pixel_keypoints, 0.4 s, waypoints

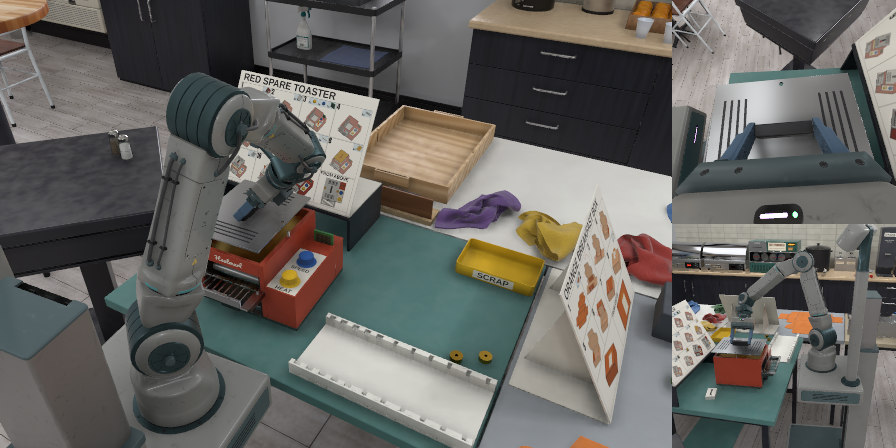R -194 -42 1258, -59 46 67, 44 -52 74, 80. Base. Camera 913, 0 -82 -58

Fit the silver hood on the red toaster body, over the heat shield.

R447440502410494507430467497
